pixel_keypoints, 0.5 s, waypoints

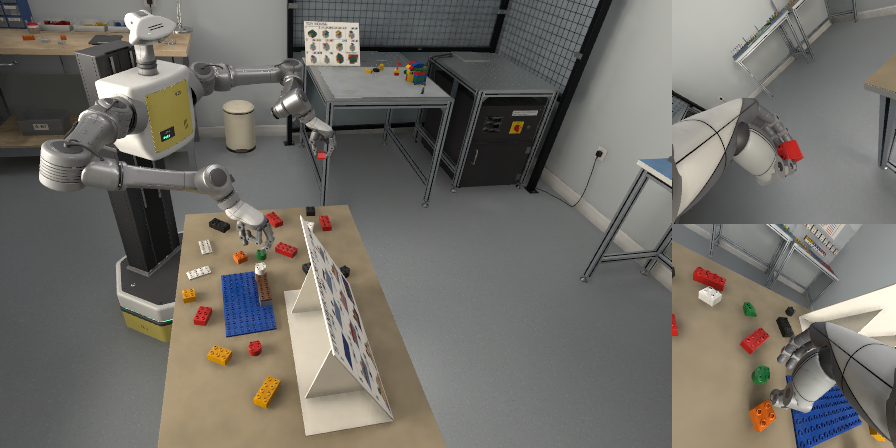R -241 57 1270, -7 81 58, 97 20 -16, 43, tips 14 21 134, 26 80 135, 7 80 135, -11 43 71. L -55 -284 1705, -7 80 59, -100 -4 -5, 25, tips 15 -29 134, 26 -70 135, 7 -70 135, -11 -47 60. Base. Camera 884, 7 -80 -59

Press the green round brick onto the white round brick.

R417478513410524513427530513t500500500i500500500m500500500r500500500 L487352500482393500489394500t494459482i497521492m499518492r500501500 B500500500
